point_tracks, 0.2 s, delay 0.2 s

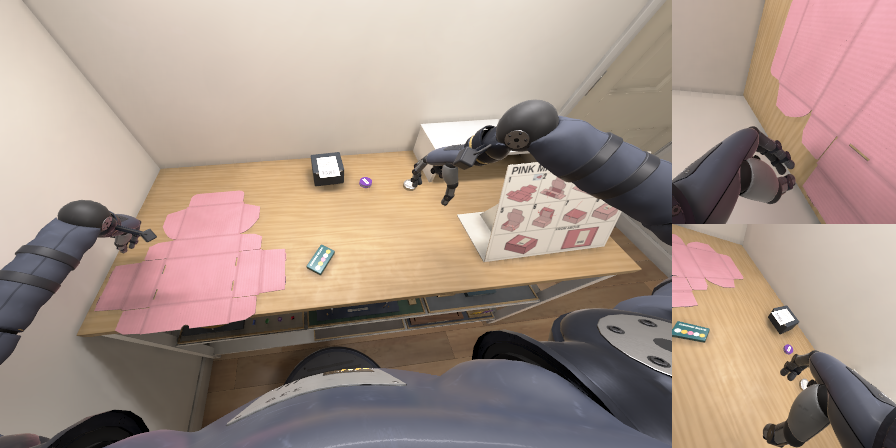R 231 -82 547, 5 65 76, -55 -62 56, 70, tips 15 4 124, 23 89 125, 7 89 125, -10 41 65, -22 39 60. L -602 64 643, -49 71 51, 10 63 -77, 5, tips 15 -37 124, 24 -57 126, 6 -57 125, -10 -40 66, -22 -39 60. Base. Head -10 55. Camera 1450, 0 -58 -81
0: (445.8, 144.7, 0.456)
1: (444.9, 199.9, 0.522)
2: (415.9, 180.1, 0.573)
3: (0.015, 0.004, 0.124)
4: (0.023, 0.089, 0.125)
5: (0.007, 0.089, 0.125)
6: (-0.010, 0.041, 0.065)
7: (-0.022, 0.039, 0.060)
10: (125.7, 215.1, 0.581)
11: (122.4, 248.5, 0.633)
12: (127.8, 242.4, 0.652)
13: (0.015, -0.037, 0.124)
14: (0.024, -0.057, 0.126)
15: (0.006, -0.057, 0.125)
16: (-0.010, -0.040, 0.066)
17: (-0.022, -0.039, 0.060)
base: (0.000, 0.000, 0.000)
head: (-0.176, 0.951)

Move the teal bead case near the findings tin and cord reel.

0: (404.3, 174.8, 0.472)
1: (409.4, 222.5, 0.543)
2: (381.0, 203.3, 0.587)
10: (125.7, 215.1, 0.582)
11: (122.4, 248.5, 0.633)
12: (127.8, 242.4, 0.653)
14: (0.023, -0.057, 0.126)
15: (0.007, -0.057, 0.125)
16: (-0.010, -0.040, 0.067)
17: (-0.021, -0.039, 0.060)
